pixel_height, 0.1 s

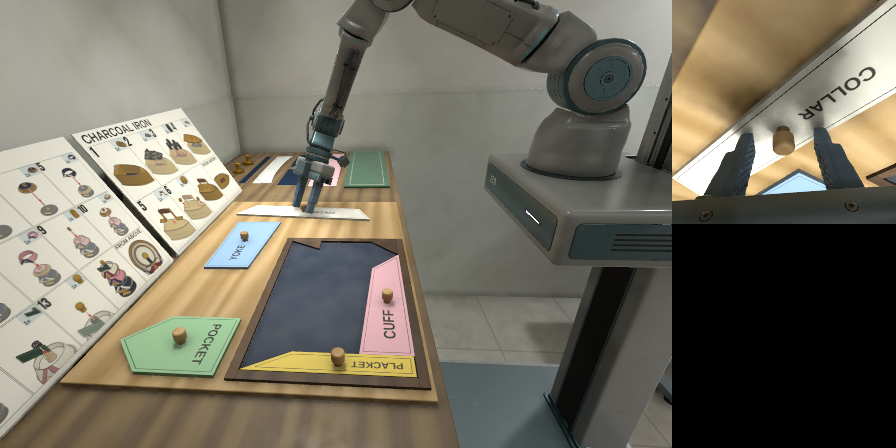R -98 337 846, -33 90 -28, 64 0 -77, 50. Base. Camera 369, -1 42 91, 100 3 0

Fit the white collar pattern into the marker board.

R302205033500500500465 B500500500
